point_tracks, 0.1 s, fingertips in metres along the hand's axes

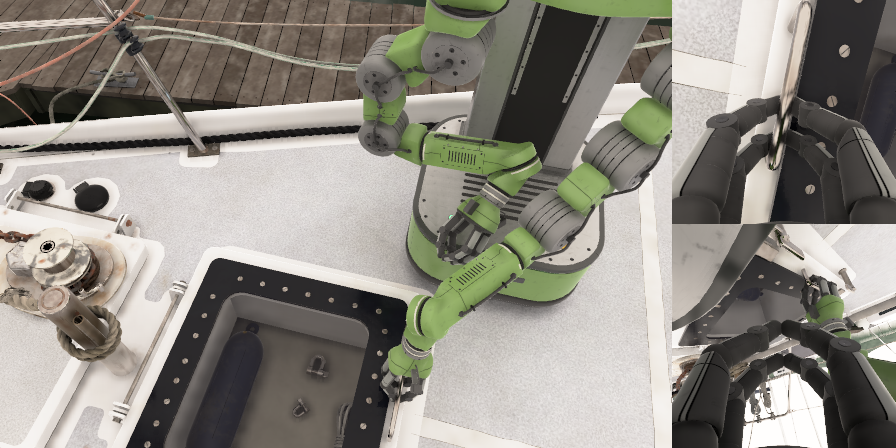R 252 72 1191, -54 81 21, 49 51 -71, 0, tips 18 -8 146, 18 5 146, -18 6 146, -18 -7 146. L 139 376 1209, -18 77 61, -98 -16 -9, 0, tips 18 8 147, 18 -6 146, -18 -5 146, -18 6 146. Camera 1315, -1 -57 -82
0: (480.7, 211.5, 1.166)
1: (445.4, 253.1, 1.198)
2: (451.1, 258.1, 1.184)
3 thumb: (0.018, -0.008, 0.146)
4 index: (0.018, 0.005, 0.146)
5 middle: (-0.018, 0.006, 0.146)
6 ring: (-0.018, -0.007, 0.146)
10: (410.7, 356.6, 1.135)
11: (392.3, 388.8, 1.208)
12: (400.9, 389.9, 1.210)
13 thumb: (0.018, 0.008, 0.147)
14 index: (0.018, -0.006, 0.146)
15 middle: (-0.018, -0.005, 0.146)
16 ring: (-0.018, 0.006, 0.146)

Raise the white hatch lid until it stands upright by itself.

0: (478.2, 214.5, 1.167)
1: (442.5, 256.0, 1.194)
2: (448.5, 261.0, 1.181)
3 thumb: (0.018, -0.006, 0.145)
4 index: (0.018, 0.001, 0.145)
5 middle: (-0.018, 0.002, 0.144)
6 ring: (-0.018, -0.004, 0.144)
10: (409.5, 350.1, 1.105)
11: (390.3, 384.1, 1.176)
12: (399.2, 385.1, 1.179)
13 thumb: (0.018, -0.013, 0.135)
14 index: (0.018, 0.022, 0.129)
15 middle: (-0.018, 0.023, 0.129)
16 ring: (-0.018, -0.021, 0.129)
